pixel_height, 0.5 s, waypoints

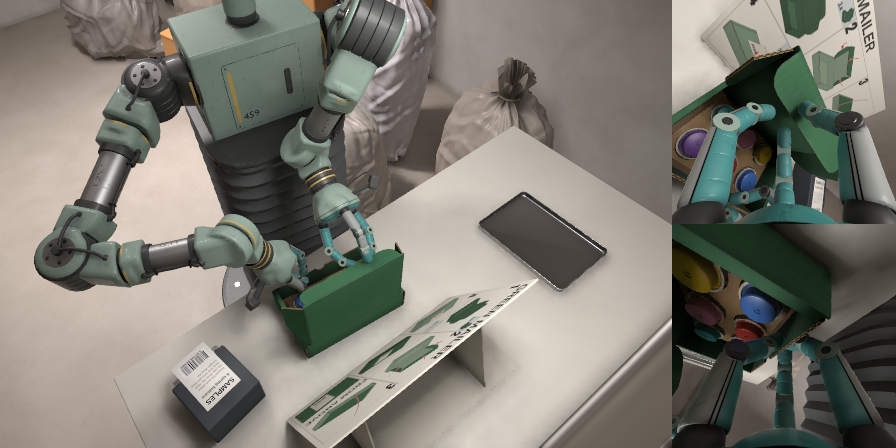R -121 888 572, 41 88 24, -51 0 86, 0, tips 0 -9 146, 5 4 146, -5 4 146. L 9 767 533, 44 50 -74, 26 -87 -43, 30, tips 0 28 149, 18 -10 147, -17 -10 147. Base. Camera 937, -4 78 63, 100 5 0

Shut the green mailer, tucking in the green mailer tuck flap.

R300276049500500500525t500523485i474484478m525484477 L361259166502500501482t500487496i500500500m500500500 B500500500
